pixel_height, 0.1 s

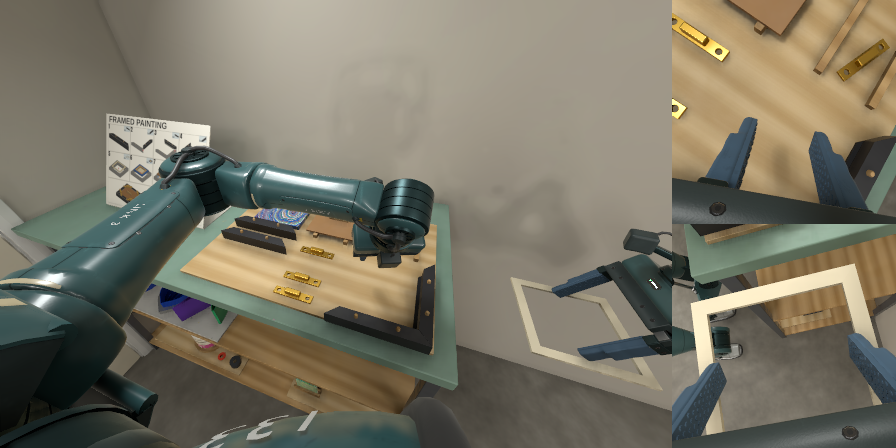R 395 364 209, -47 87 17, 33 0 94, 105. L 83 348 341, -1 87 49, 100 -1 4, 46. Base. Camera 462, 0 62 78, 100 0 0

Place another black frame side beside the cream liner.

R575317098500500500503 L349244117500474500500
